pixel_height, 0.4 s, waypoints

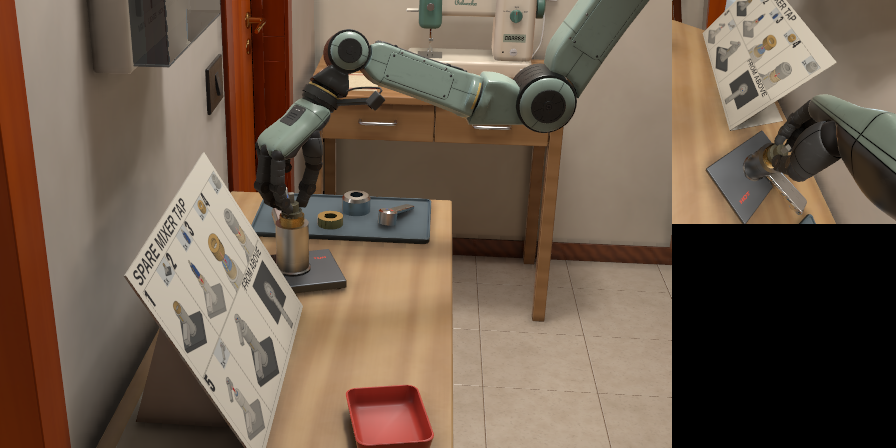R -71 644 1551, 0 100 0, -82 0 -58, 16, tips 20 39 148, 30 73 150, 8 74 149, -13 49 73. Base. Camera 790, 0 41 91, 100 0 0

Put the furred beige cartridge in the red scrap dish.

R292178184500500500485t500508498i500496499m500494498r500501496 B500500500
